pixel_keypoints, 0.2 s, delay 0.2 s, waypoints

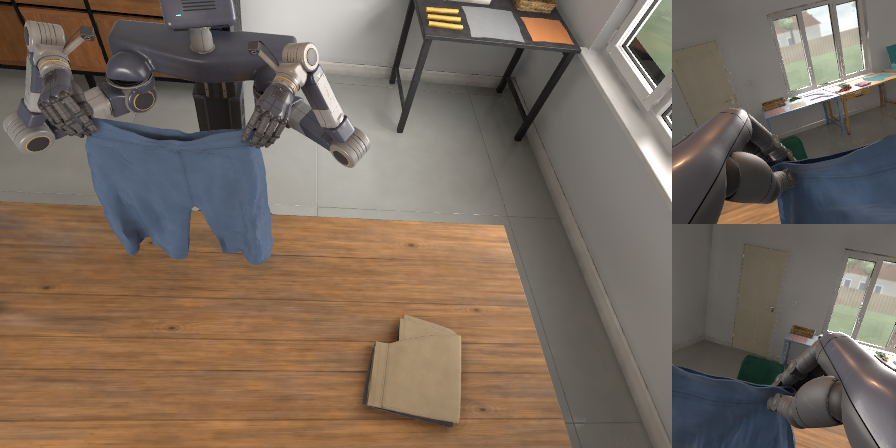R -542 -213 953, 45 80 40, 8 41 -91, 0, tips 17 39 125, 21 53 126, 4 48 125, -12 47 122, -28 49 109. L -201 -197 990, -55 78 31, -8 -42 91, 0, tips 14 -41 125, 22 -53 126, 2 -48 126, -13 -47 122, -28 -49 110. Base. Camera 2044, 12 -58 -81

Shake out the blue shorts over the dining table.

R218276509258350508254353508t504546472i497471485m501487492 L438299507412365507412368507t507456473i497527486m503514492r500500500l500499500 B500500500
